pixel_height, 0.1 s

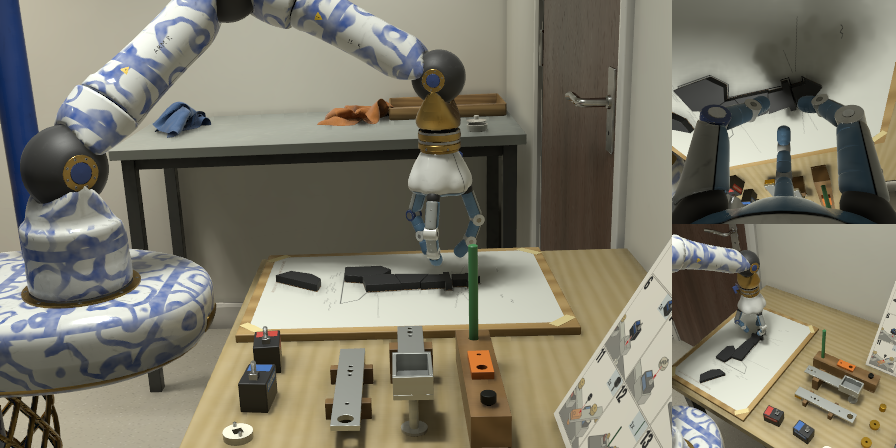R 133 398 1192, 0 100 1, 63 1 -78, 38, tips 0 -27 147, 23 13 146, -24 14 146. Base. Camera 454, -1 28 96, 100 5 0

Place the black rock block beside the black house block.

R399249056500461500502t500499500i501500500m500500501 B500500500
